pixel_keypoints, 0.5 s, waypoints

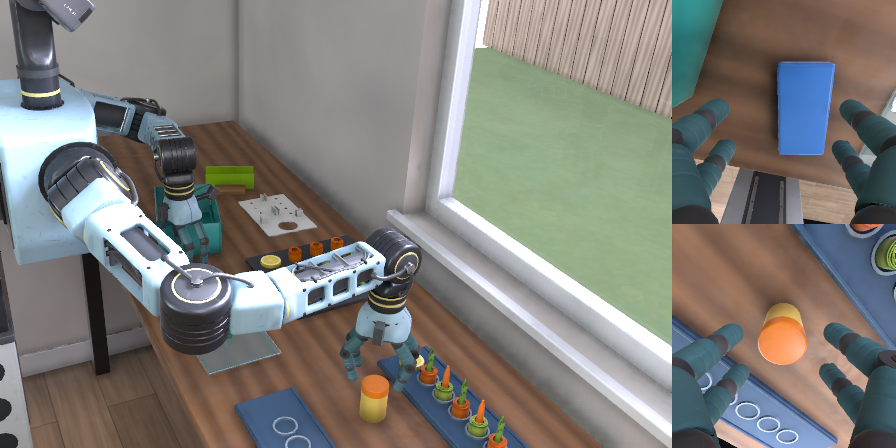R 69 241 1194, -7 88 47, 96 18 -20, 59, tips 19 -38 131, 19 38 131, -19 38 131, -19 -38 131. L -321 57 1540, -5 87 49, 67 39 -63, 82, tips 19 49 131, 19 -49 131, -19 -49 131, -19 49 131. Base. Camera 856, 6 -88 -47

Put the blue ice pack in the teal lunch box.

R547628500515710501566727499t500500500i500499500m500499500r500501500 L347484496364577493335545496t500500500i500500500m500500500r500500500 B500500500
